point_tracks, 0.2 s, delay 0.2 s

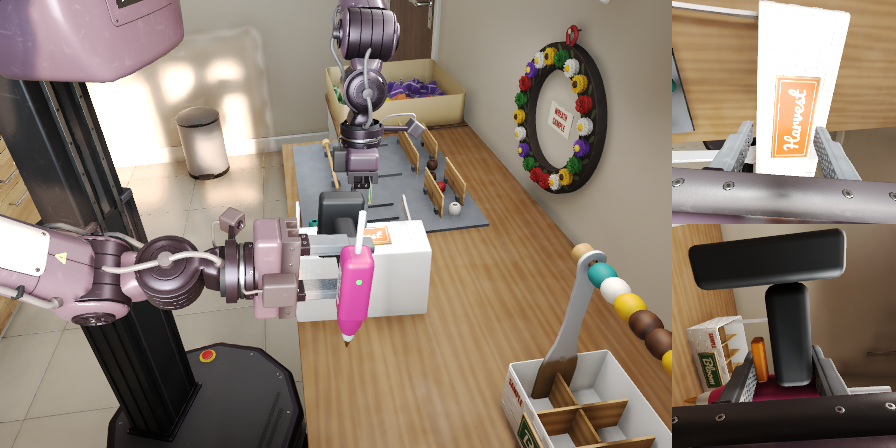R 27 49 565, 98 -2 20, 10 -82 -57, 50. L 39 -21 834, -1 90 45, 4 45 -89, 62. Base. Camera 656, -5 -82 -57
0: (253.3, 269.3, 0.540)
1: (354.5, 287.7, 0.584)
2: (362.2, 241.3, 0.545)
10: (360.0, 143.1, 0.780)
11: (359.8, 221.6, 0.797)
12: (355.9, 201.3, 0.870)
base: (0.000, 0.000, 0.000)

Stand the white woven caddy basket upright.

0: (253.7, 267.7, 0.541)
1: (354.8, 285.5, 0.584)
2: (362.3, 240.6, 0.546)
10: (363.4, 143.2, 0.887)
11: (359.1, 206.4, 0.850)
12: (355.7, 210.0, 0.899)
